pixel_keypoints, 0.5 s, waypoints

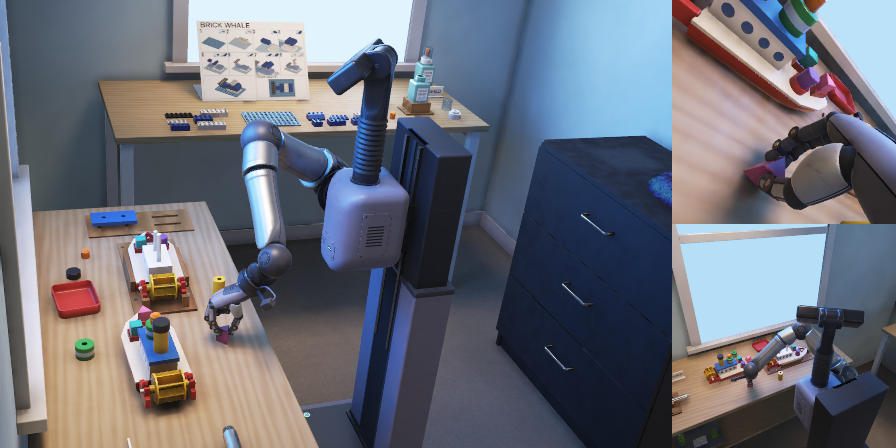R -240 226 1746, -10 88 47, -99 -10 -3, 12, tips 12 24 104, 21 47 106, 5 52 105, -8 34 49. Base. Camera 1063, 11 -88 -46

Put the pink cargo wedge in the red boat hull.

R378516506380590505371588507t501508498i498495498m500497499r500501499 B500500500
